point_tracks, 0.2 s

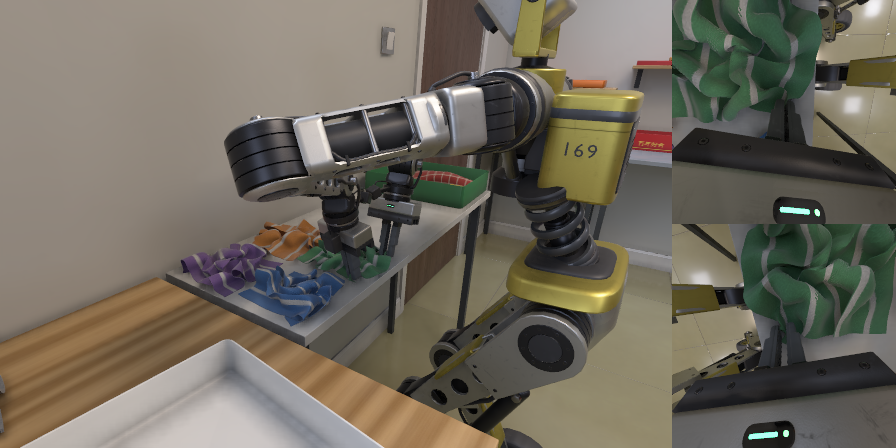R 119 63 958, -16 98 13, -83 -21 52, 9. L 37 100 859, 19 84 50, 64 28 -71, 2. Base. Camera 413, 1 -94 -35
0: (395.1, 199.2, 0.942)
1: (391.5, 251.4, 0.951)
2: (380.4, 248.4, 0.966)
10: (341.9, 222.2, 0.799)
11: (356.2, 272.7, 0.851)
12: (349.0, 268.9, 0.867)
base: (0.000, 0.000, 0.000)

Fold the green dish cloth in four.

0: (393.3, 200.0, 0.945)
1: (389.1, 251.9, 0.956)
2: (379.7, 249.3, 0.968)
10: (340.7, 223.2, 0.802)
11: (354.5, 273.3, 0.855)
12: (348.1, 269.8, 0.869)
